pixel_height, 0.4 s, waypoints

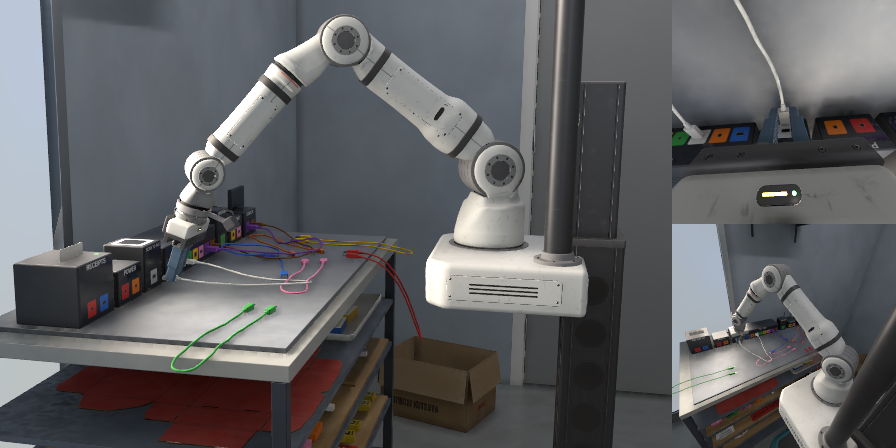R -328 390 1663, -31 95 7, -21 0 -98, 16. Base. Camera 434, 0 17 99, 100 0 0

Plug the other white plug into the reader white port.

R164272045501500501484 B500500500
